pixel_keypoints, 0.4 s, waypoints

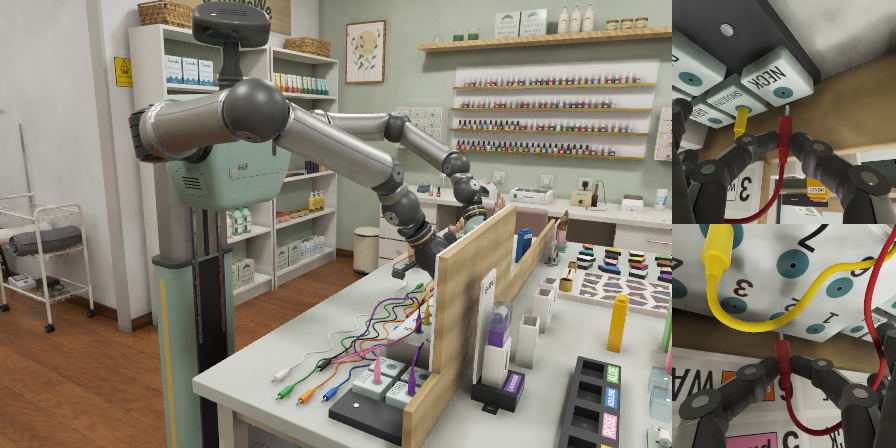R 265 147 982, 58 77 25, -6 -27 96, 5, tips 0 -12 144, 23 78 145, 0 11 146, -23 78 145. L 408 120 1207, 18 91 -38, 95 -6 31, 5, tips 0 13 144, 23 -78 145, 0 -10 146, -23 -79 145. Base. Camera 1323, 1 -97 -23

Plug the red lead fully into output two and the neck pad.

R591536512624604505622599498t500524487i500500500m500465478r500500500 L641505501658567500652568502t500476487i500499500m500534477r500500500 B500499500
